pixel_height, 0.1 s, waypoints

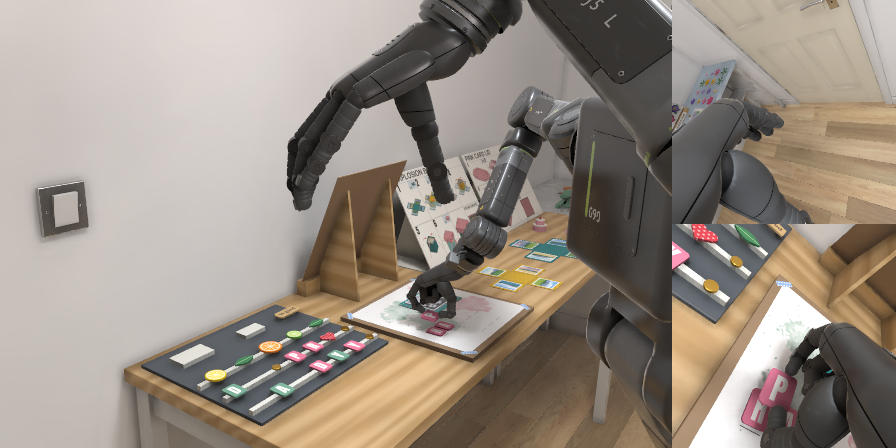R 210 563 1277, 0 100 -1, -80 1 60, 21, tips 17 22 107, 17 70 108, 6 45 63, -10 42 56, -22 41 51. L 32 114 516, 0 100 0, 100 0 5, 96, tips 15 12 123, 21 -106 124, 4 -106 125, -13 -107 122, -28 -104 102. Base. Camera 609, 0 27 96, 100 0 0

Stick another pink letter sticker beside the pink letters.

R451311036500501499485t499505498i501493497m500500500r499501500l501500501 L373190495500500500500 B500500500
